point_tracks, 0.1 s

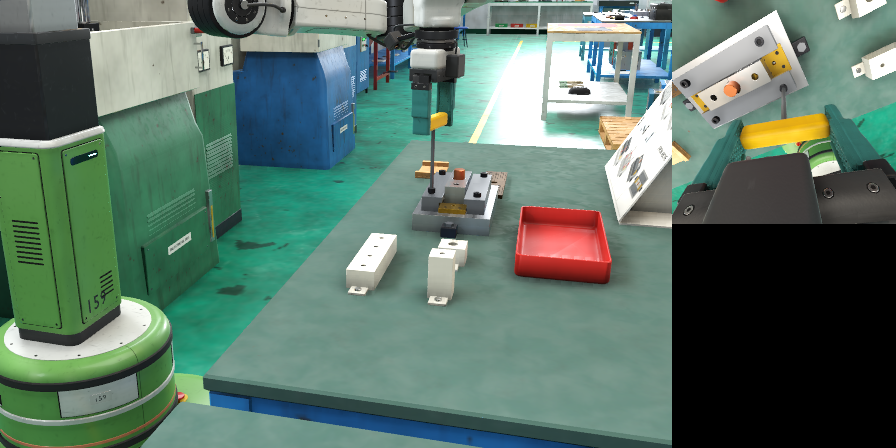R 163 -170 1218, 1 95 31, -52 27 -81, 83. Base. Camera 398, -1 -95 -31
0: (434.9, 48.7, 1.181)
1: (444.6, 117.3, 1.260)
2: (419.3, 126.9, 1.177)
base: (0.000, 0.000, 0.000)

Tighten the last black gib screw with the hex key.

0: (435.0, 49.5, 1.182)
1: (453.7, 120.0, 1.242)
2: (410.3, 125.5, 1.196)
